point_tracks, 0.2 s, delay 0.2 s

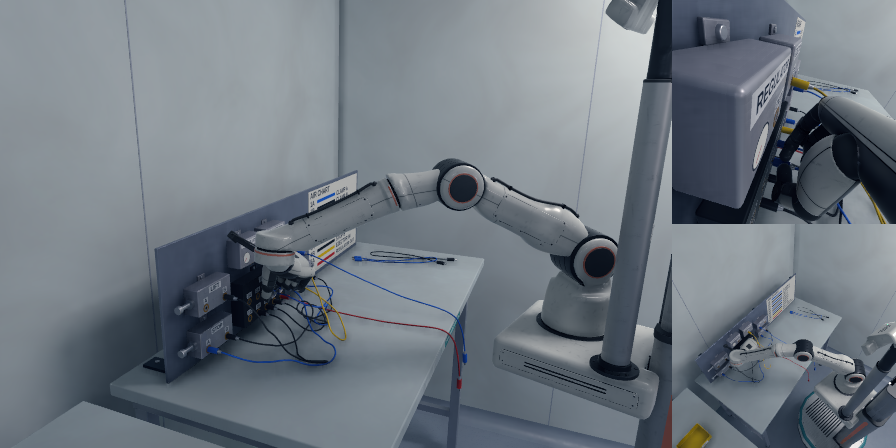R -169 184 1361, -32 76 56, 46 -39 80, 0, tips 22 53 155, 26 78 158, 9 64 89, -14 61 79, -31 59 72. Base. Camera 1471, 1 -97 -26
0: (283.1, 259.8, 1.294)
1: (268.9, 294.5, 1.353)
2: (273.1, 290.7, 1.369)
3: (0.022, 0.053, 0.155)
4: (0.026, 0.078, 0.158)
5: (0.009, 0.064, 0.089)
6: (-0.014, 0.061, 0.079)
7: (-0.031, 0.059, 0.072)
base: (0.000, 0.000, 0.000)

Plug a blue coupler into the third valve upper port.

0: (280.7, 258.9, 1.295)
1: (266.5, 293.7, 1.354)
2: (270.8, 289.8, 1.370)
3: (0.027, 0.072, 0.146)
4: (0.030, 0.058, 0.146)
5: (0.009, 0.064, 0.088)
6: (-0.015, 0.062, 0.078)
